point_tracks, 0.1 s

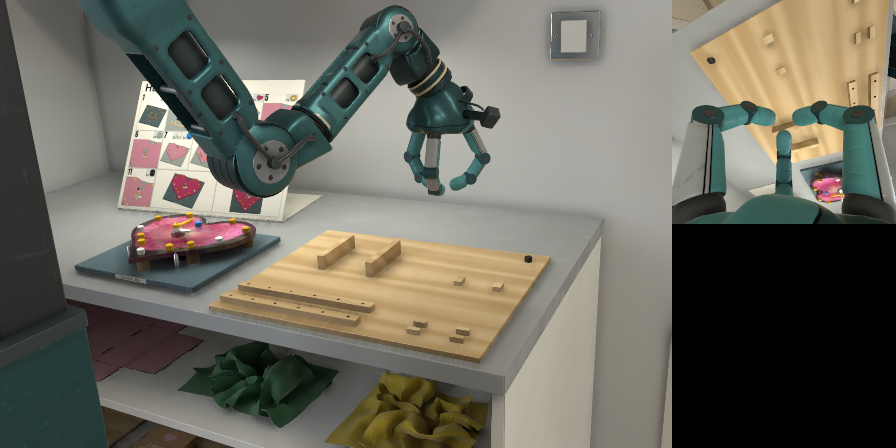R 157 -48 1067, 7 95 32, -99 11 -12, 23, tips 0 -20 137, 17 10 137, -17 10 136. Base. Camera 1314, -7 -95 -32
0: (439.6, 109.8, 1.029)
1: (455.2, 189.3, 1.069)
2: (427.2, 192.3, 1.064)
3: (0.000, -0.020, 0.137)
4: (0.017, 0.010, 0.137)
5: (-0.017, 0.010, 0.136)
base: (0.000, 0.000, 0.000)

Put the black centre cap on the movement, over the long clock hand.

0: (439.9, 127.1, 1.036)
1: (455.4, 205.3, 1.077)
2: (427.7, 208.4, 1.072)
3: (0.000, -0.020, 0.136)
